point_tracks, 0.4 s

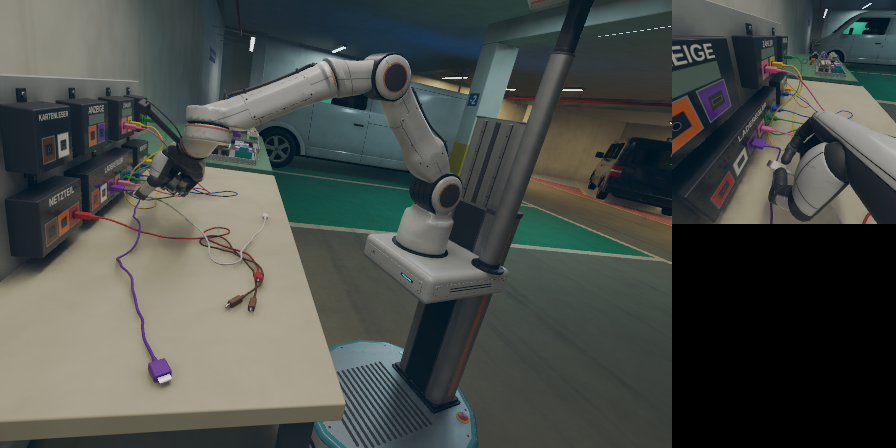R -468 -68 860, -67 73 14, -19 -35 92, 2, tips 28 49 155, 26 81 157, 9 64 89, -15 61 79, -31 60 72. Base. Camera 1210, 18 -93 -31
0: (172.6, 157.8, 0.844)
1: (141.1, 196.3, 0.850)
2: (144.0, 193.8, 0.870)
3: (0.028, 0.049, 0.155)
4: (0.026, 0.081, 0.157)
5: (0.009, 0.064, 0.089)
6: (-0.015, 0.061, 0.079)
7: (-0.031, 0.060, 0.072)
base: (0.000, 0.000, 0.000)

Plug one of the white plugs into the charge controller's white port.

0: (181.8, 177.5, 0.874)
1: (151.3, 215.2, 0.876)
2: (152.8, 212.5, 0.894)
3: (0.028, 0.068, 0.145)
4: (0.029, 0.065, 0.147)
6: (-0.015, 0.062, 0.078)
